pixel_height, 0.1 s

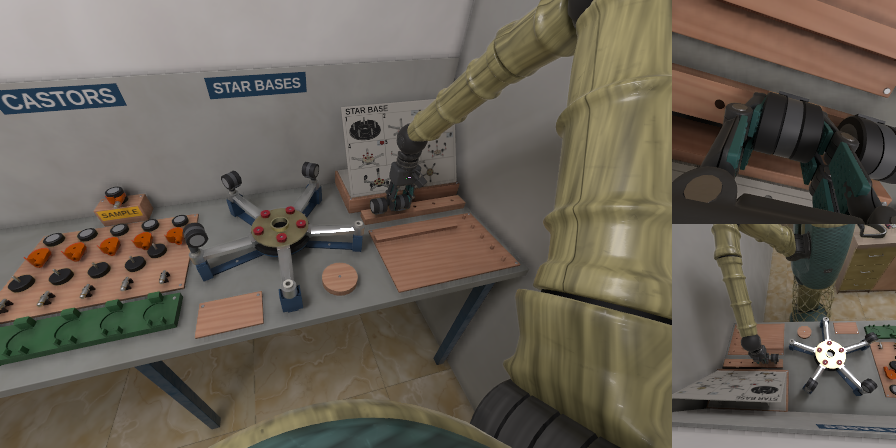R 215 561 749, -1 100 5, -97 0 -24, 44. Base. Head -24 42. Camera 624, 0 66 75, 100 0 0

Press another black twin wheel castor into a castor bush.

R397200064500500500481 B500500500 E501500
